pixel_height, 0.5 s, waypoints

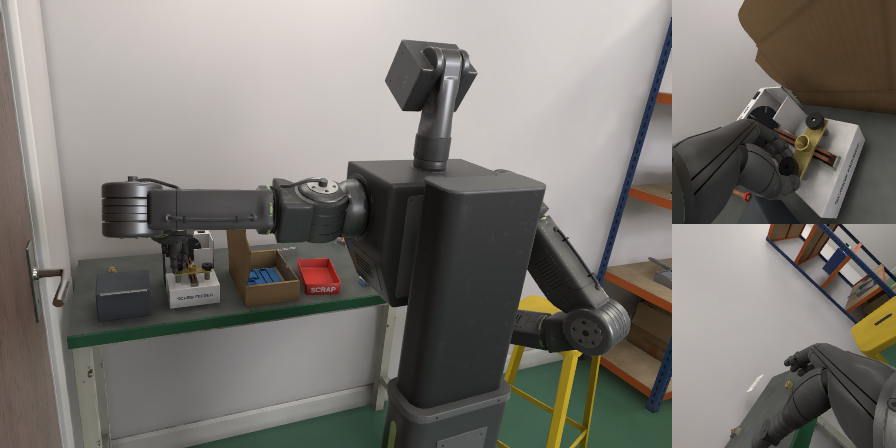R 333 563 1222, -64 -5 76, 77 -4 64, 81, tips 13 -10 103, 18 89 104, 3 90 105, -11 90 102, -24 88 86. L -355 554 1127, 0 100 0, -6 0 -100, 19, tips 12 -23 105, 20 -55 105, 6 -55 105, -9 -33 55, -18 -33 50. Base. Camera 653, 3 34 94, 100 -8 0

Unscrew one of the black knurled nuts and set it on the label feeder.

R440272090500500500500i500500500r500500500 L177264105499428500482t503472488i498512496m499514494r500500496l500500496 B500500500
